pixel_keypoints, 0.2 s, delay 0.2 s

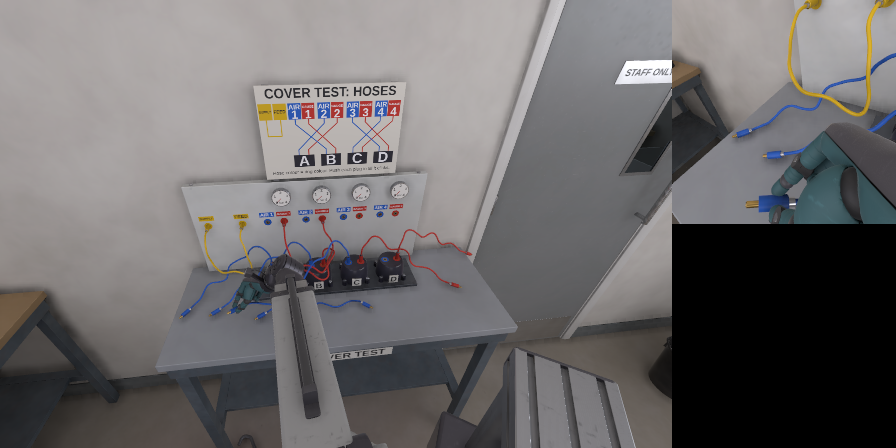R -297 250 900, -53 85 4, -44 -32 84, 0, tips 12 40 122, 19 60 122, 7 33 70, -7 29 63, -17 29 67. Base. Head -64 35. Camera 1696, 0 -82 -58

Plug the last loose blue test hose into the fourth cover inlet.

R412592507395646508394638517t507522489i501479492m500500500r499500500l502501500
